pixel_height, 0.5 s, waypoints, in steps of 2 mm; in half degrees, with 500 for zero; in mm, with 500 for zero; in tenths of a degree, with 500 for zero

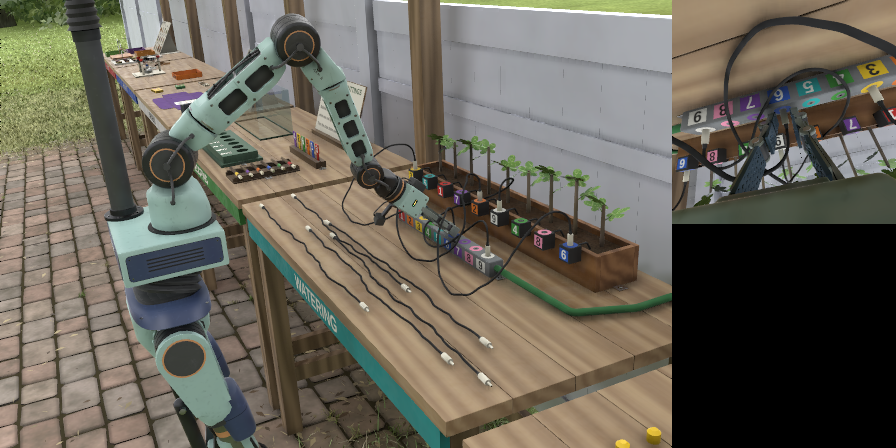R 220 668 1641, 68 67 28, -38 0 93, 24. Base. Camera 1595, -3 36 93, 100 9 0

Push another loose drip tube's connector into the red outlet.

R440223470500501501500
